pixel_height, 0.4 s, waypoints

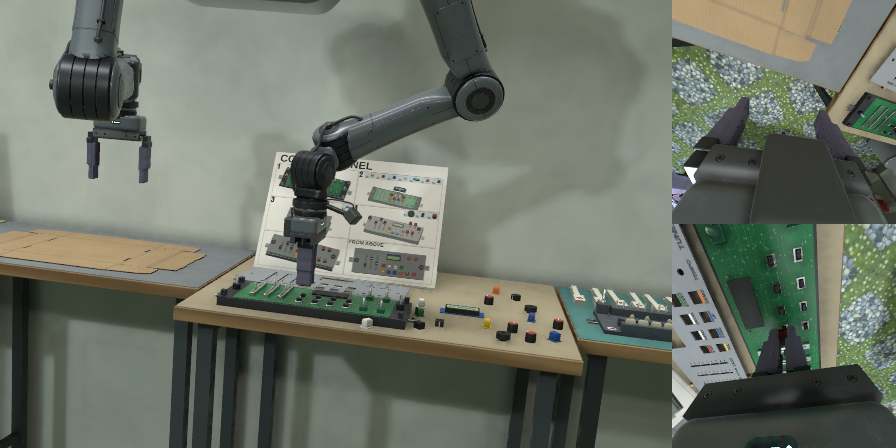R -32 341 1407, 0 100 0, -20 0 -98, 11. L -433 186 1532, 0 100 0, 100 0 -7, 94. Base. Camera 401, 1 16 99, 100 -8 0

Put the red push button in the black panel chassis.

R303278058500500500489 L118174215500500500500 B500500500
